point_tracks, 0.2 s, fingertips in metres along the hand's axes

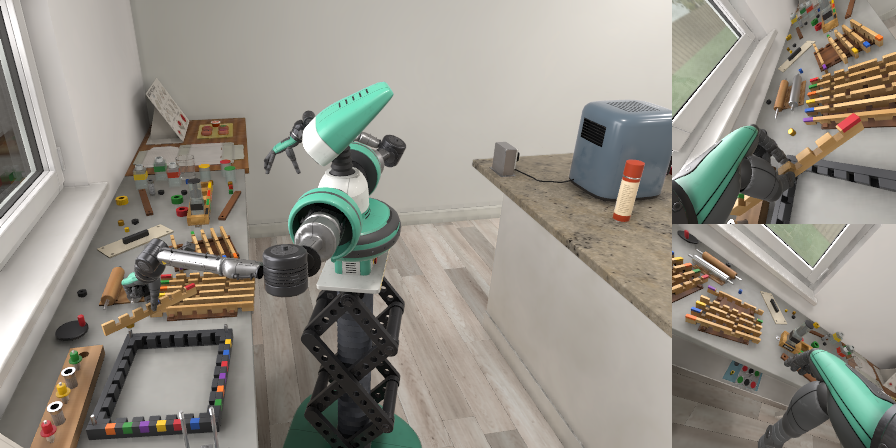R -203 -203 2033, 0 90 44, -100 -1 2, 96, tips 15 -12 123, 21 106 124, 4 106 125, -13 107 122, -28 104 102. L -481 210 1386, 1 90 44, 69 32 -65, 0, tips 16 -36 124, 16 -58 125, 7 -46 62, -10 -43 56, -22 -42 51. Base. Camera 962, -1 -90 -44
0: (280.5, 139.4, 1.980)
1: (297.1, 169.9, 2.032)
2: (266.8, 169.7, 2.034)
3 thumb: (0.015, -0.012, 0.123)
4 index: (0.021, 0.106, 0.124)
5 middle: (0.004, 0.106, 0.125)
6 ring: (-0.013, 0.107, 0.122)
7 little: (-0.028, 0.104, 0.102)
10: (142.8, 263.7, 1.333)
11: (152.2, 305.1, 1.379)
12: (148.6, 301.9, 1.393)
13 thumb: (0.016, -0.036, 0.124)
14 index: (0.016, -0.058, 0.125)
15 middle: (0.007, -0.046, 0.062)
16 ring: (-0.010, -0.043, 0.056)
17 little: (-0.022, -0.042, 0.051)
base: (0.000, 0.000, 0.000)

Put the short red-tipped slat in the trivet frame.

0: (280.7, 139.4, 1.980)
1: (297.3, 169.8, 2.032)
2: (267.0, 169.6, 2.034)
10: (146.5, 271.4, 1.301)
11: (155.0, 313.9, 1.346)
12: (153.3, 309.9, 1.362)
13 thumb: (0.017, -0.045, 0.121)
14 index: (0.017, -0.050, 0.123)
15 middle: (0.007, -0.045, 0.063)
17 little: (-0.021, -0.041, 0.051)
